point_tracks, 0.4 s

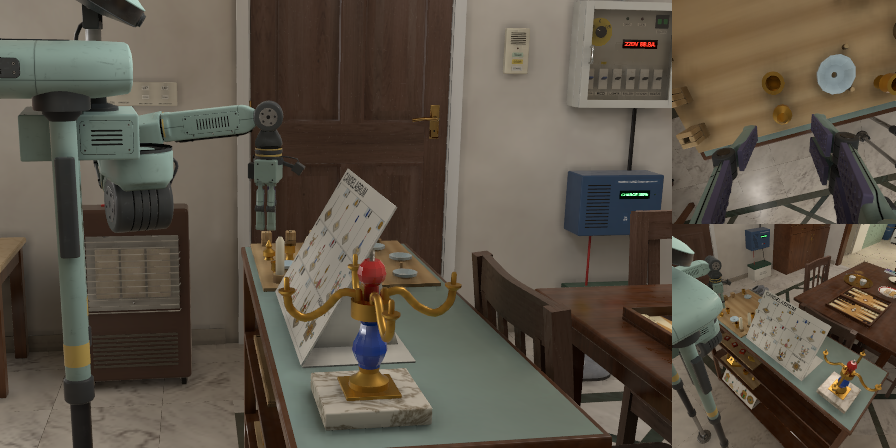R -160 -10 2000, -2 98 20, -12 20 -97, 56. Base. Camera 515, 2 -98 -21
0: (267.6, 168.8, 1.976)
1: (270.7, 215.9, 2.037)
2: (264.4, 222.2, 1.963)
base: (0.000, 0.000, 0.000)

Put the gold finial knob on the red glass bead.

0: (268.1, 171.7, 1.978)
1: (271.3, 218.5, 2.040)
2: (264.9, 225.1, 1.966)
